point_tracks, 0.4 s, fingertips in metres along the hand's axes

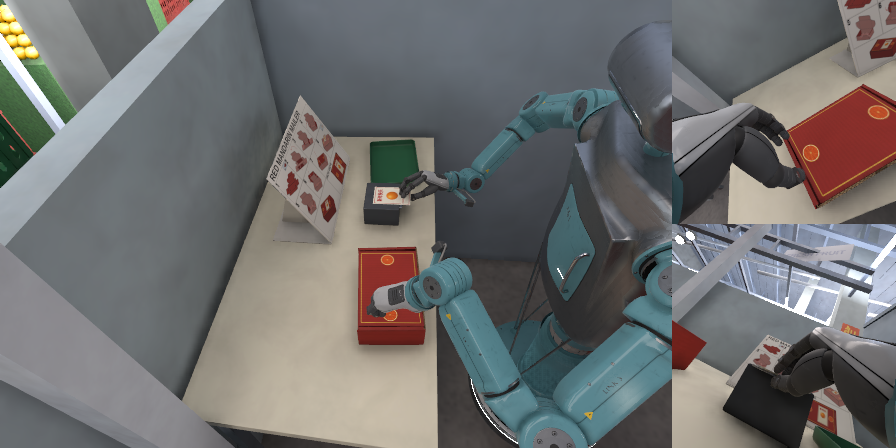R 219 -85 1234, -81 56 18, -55 -61 -57, 5, tips 15 40 125, 21 59 126, 4 60 125. L 134 184 880, 24 44 86, 97 -13 -21, 50, tips 15 -14 124, 21 -79 125, 4 -79 126. Base. Camera 952, -10 -67 -74
0: (438.4, 173.1, 1.213)
1: (407.2, 198.2, 1.242)
2: (403.6, 193.0, 1.227)
3 thumb: (0.015, 0.040, 0.125)
4 index: (0.021, 0.059, 0.126)
5 middle: (0.004, 0.060, 0.125)
10: (388.5, 290.0, 0.776)
11: (411.3, 304.6, 0.873)
12: (379.7, 307.4, 0.887)
13 thumb: (0.015, -0.014, 0.124)
14 index: (0.021, -0.079, 0.125)
15 middle: (0.004, -0.079, 0.126)
base: (0.000, 0.000, 0.000)

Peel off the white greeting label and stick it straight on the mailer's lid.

0: (438.4, 173.1, 1.213)
1: (406.8, 197.7, 1.240)
2: (403.9, 193.5, 1.229)
3 thumb: (0.015, 0.045, 0.124)
4 index: (0.021, 0.053, 0.126)
10: (388.6, 290.0, 0.776)
11: (411.3, 304.6, 0.873)
12: (379.8, 307.3, 0.887)
13 thumb: (0.015, -0.015, 0.124)
